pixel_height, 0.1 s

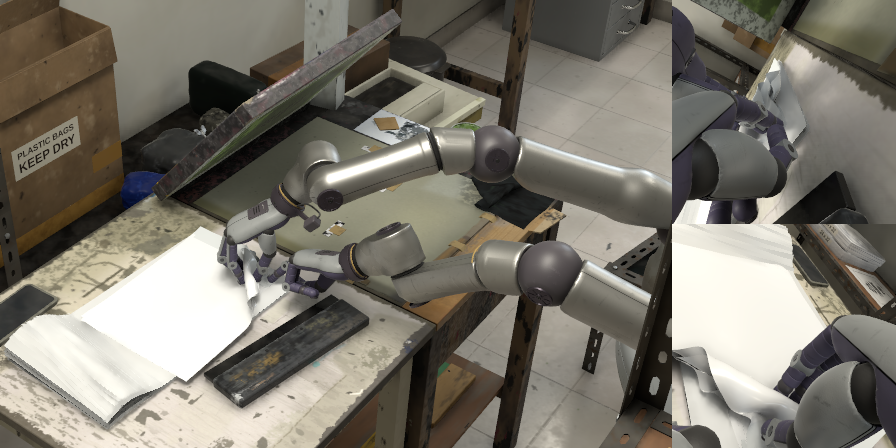R -112 1289 1559, -4 100 -4, -99 -4 -11, 11, tips 17 36 137, 23 63 138, 6 65 138, -13 61 134. L -22 1313 1509, -39 91 -14, 74 22 -63, 0, tips 36 -86 104, 30 -126 132, 5 -27 83, -11 -25 77. Camera 1321, 2 60 80, 100 -4 0

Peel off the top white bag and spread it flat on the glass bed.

R247273032500500500501t500500500i500500500m500500501r500500499 L301307001498500498500t501500500i499508503m500500500r500500500
